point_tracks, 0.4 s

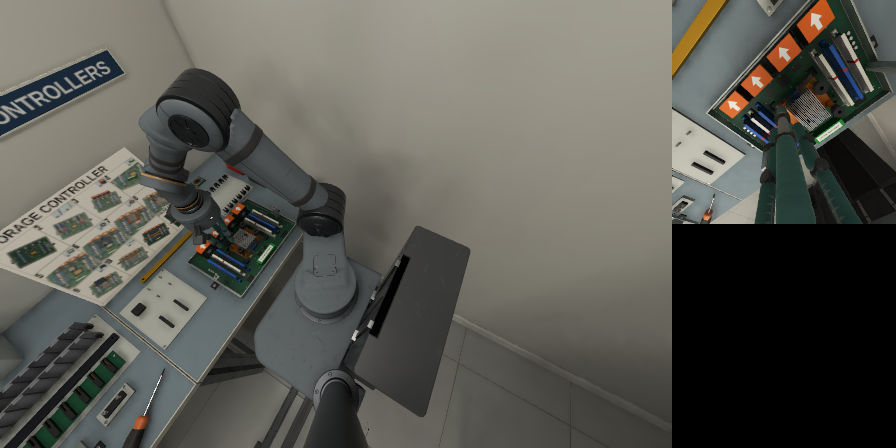R -370 50 741, 0 51 86, 48 -75 45, 30. Base. Camera 752, 0 -51 -86
0: (205.0, 218.9, 0.638)
1: (217.7, 244.0, 0.730)
2: (228.3, 232.2, 0.752)
base: (0.000, 0.000, 0.000)

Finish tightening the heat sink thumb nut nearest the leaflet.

0: (205.7, 219.2, 0.640)
1: (218.1, 244.1, 0.733)
2: (228.8, 232.4, 0.755)
